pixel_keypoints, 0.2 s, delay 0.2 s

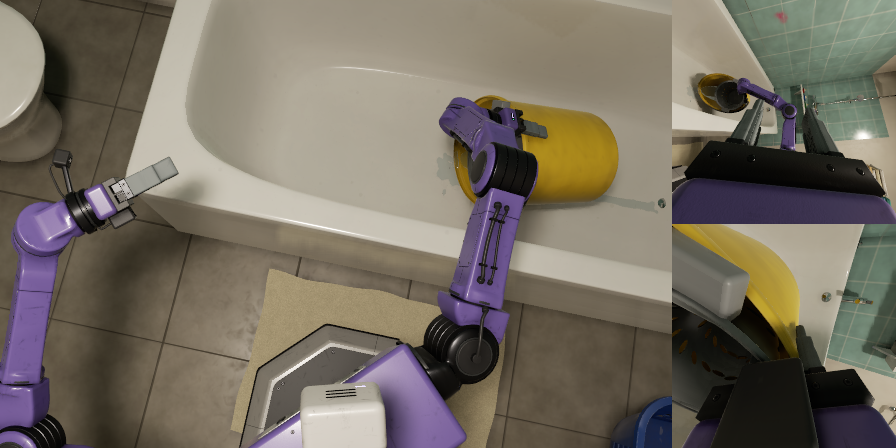R 452 -198 1441, 89 12 44, 45 -37 -81, 34. L -264 -86 994, 86 -48 18, 24 6 -97, 55. Camera 1715, 1 -21 -98

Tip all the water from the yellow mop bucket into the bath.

R654354498694371487700365506 L260471499330417499331418499
